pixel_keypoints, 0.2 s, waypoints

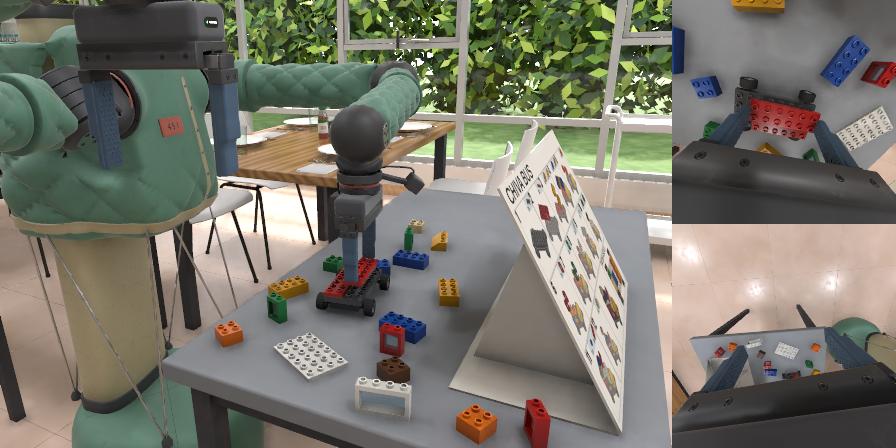R -146 -58 455, 2 95 32, -94 -9 32, 107. L 40 62 862, 2 95 32, -33 31 -89, 88. Base. Camera 1154, -2 -95 -32

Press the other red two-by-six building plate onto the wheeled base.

R312174500 L522451500514575506531542494 B500500500
